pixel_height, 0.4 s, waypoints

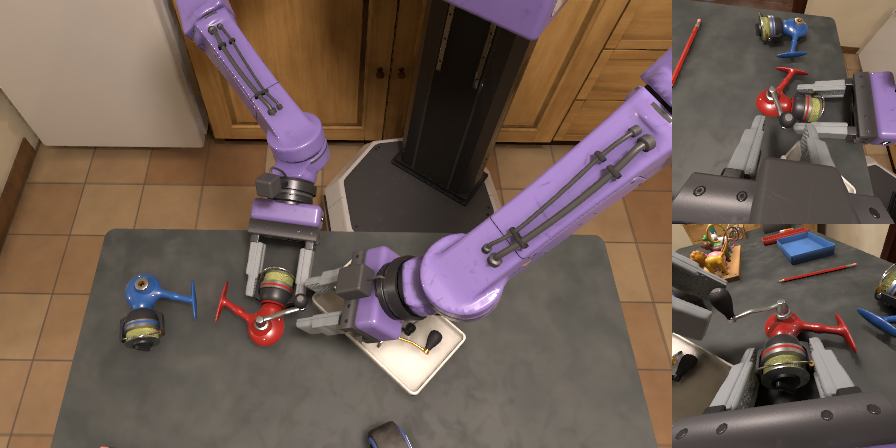R -83 690 284, -14 39 -91, -99 0 15, 56. L -27 630 241, -73 68 13, 17 0 99, 43. Camera 713, 0 87 49, 100 0 0

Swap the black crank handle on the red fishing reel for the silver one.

R276290023500500500516 L313304083500500500502
